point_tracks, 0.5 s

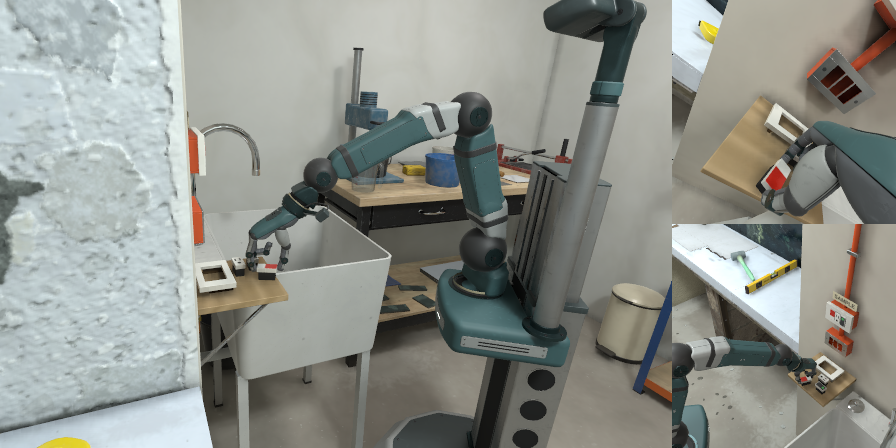R -155 94 937, -7 94 34, -97 1 -23, 26, tips 15 18 124, 15 75 126, 6 44 72. Base. Camera 437, 6 -94 -33
0: (267.0, 214.3, 0.896)
1: (276.5, 264.3, 0.942)
2: (255.7, 265.0, 0.931)
3: (0.015, 0.018, 0.124)
4: (0.015, 0.075, 0.126)
5: (0.006, 0.044, 0.072)
base: (0.000, 0.000, 0.000)

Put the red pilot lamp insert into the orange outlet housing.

0: (267.7, 216.3, 0.887)
1: (275.6, 264.4, 0.942)
2: (256.4, 265.8, 0.928)
3: (0.015, 0.020, 0.124)
4: (0.015, 0.073, 0.126)
